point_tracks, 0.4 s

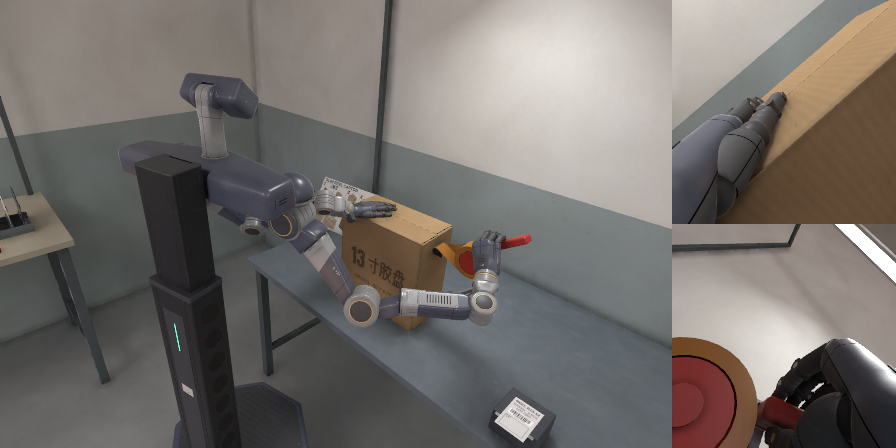R 452 63 1206, 64 -22 74, -30 -95 -2, 17, tips 13 28 124, 21 59 124, 5 61 124, -12 61 123, -28 62 109. L 138 15 1491, 38 70 60, -79 59 -18, 30, tips 57 -103 75, 27 -143 96, 5 -154 101, -18 -145 97, -40 -123 85. Base. Camera 996, 2 -89 -46
0: (475.2, 256.2, 1.117)
1: (493.1, 250.8, 1.206)
2: (489.3, 238.8, 1.205)
3: (0.013, 0.028, 0.124)
4: (0.021, 0.059, 0.124)
5: (0.005, 0.061, 0.124)
6: (-0.012, 0.061, 0.123)
7: (-0.028, 0.062, 0.109)
10: (362.0, 202.7, 1.419)
11: (368.0, 231.3, 1.486)
12: (378.9, 223.1, 1.495)
13: (0.057, -0.103, 0.075)
14: (0.027, -0.143, 0.096)
15: (0.005, -0.154, 0.101)
16: (-0.018, -0.145, 0.097)
17: (-0.040, -0.123, 0.085)
base: (0.000, 0.000, 0.000)

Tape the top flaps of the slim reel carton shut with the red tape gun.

0: (474.5, 255.7, 1.118)
1: (491.0, 247.6, 1.208)
2: (489.0, 240.6, 1.207)
3: (0.021, 0.060, 0.111)
4: (0.020, 0.051, 0.121)
5: (0.004, 0.055, 0.122)
6: (-0.012, 0.054, 0.121)
7: (-0.027, 0.059, 0.108)
10: (362.5, 205.9, 1.424)
11: (367.7, 234.3, 1.492)
12: (377.8, 227.1, 1.501)
13: (0.059, -0.101, 0.076)
14: (0.026, -0.136, 0.103)
15: (0.004, -0.150, 0.106)
16: (-0.018, -0.140, 0.102)
